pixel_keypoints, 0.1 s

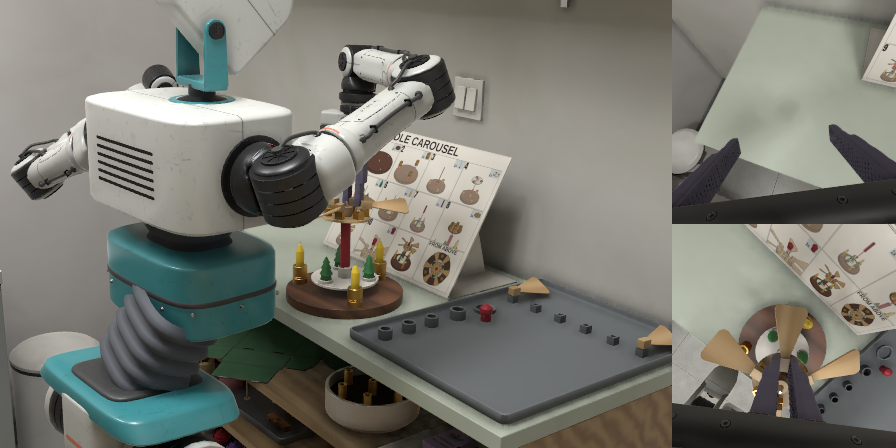R 33 -48 1719, -4 98 21, 93 11 -34, 12. L -295 -99 1981, 23 71 66, 88 15 -46, 128. Base. Camera 618, 2 -96 -28

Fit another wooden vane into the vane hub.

R519370501505462501526464499 L348369500 B500500500
